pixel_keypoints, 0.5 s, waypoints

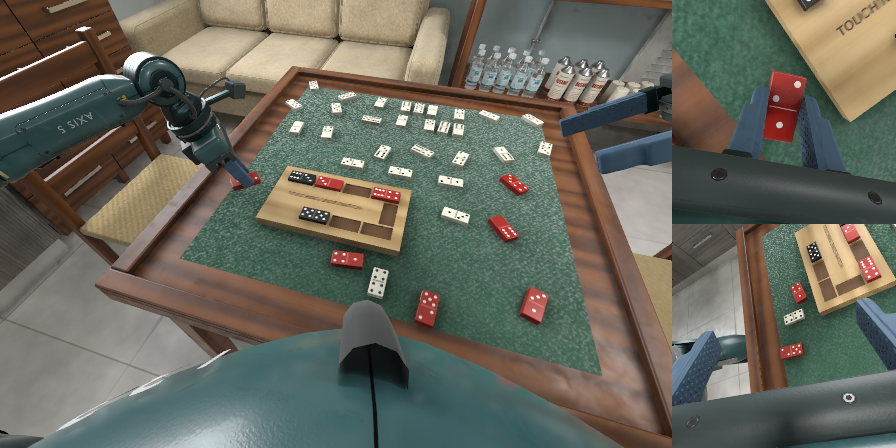R 260 -86 307, -84 23 49, 33 -50 80, 110. L -176 -93 577, 33 49 80, 42 68 -60, 26. Base. Head 5 50. Camera 444, 0 -64 -77

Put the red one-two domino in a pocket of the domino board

R896292500 L405368417445434467430425443 B500500500 E499499
